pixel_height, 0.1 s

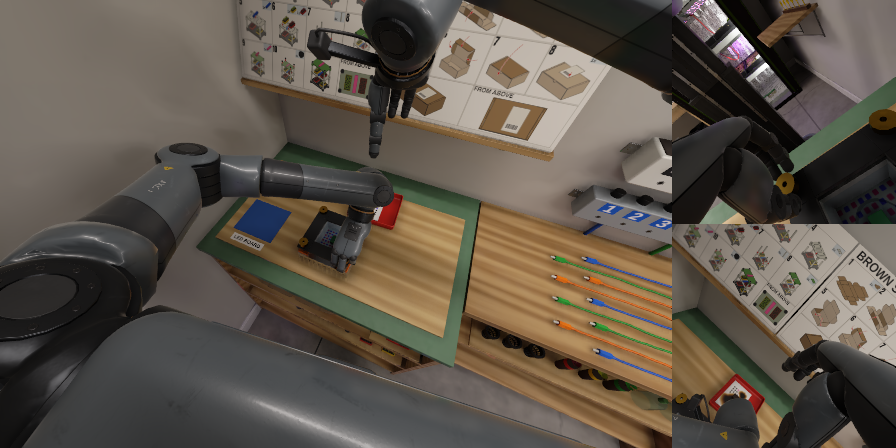R 78 260 377, 0 100 0, 27 0 96, 96, tips 17 -13 122, 29 106 123, 6 107 125, -18 107 121. L 20 608 300, 0 100 0, 39 0 92, 25, tips 16 -25 124, 25 -66 124, 6 -67 125, -14 -43 57. Base. Head 16 56. Camera 713, 0 83 56, 100 0 0

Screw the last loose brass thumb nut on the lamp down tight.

R379127454500500500500 L342256108500446500510t501506500i501495501m500495500r500501505 B500500500 E500500
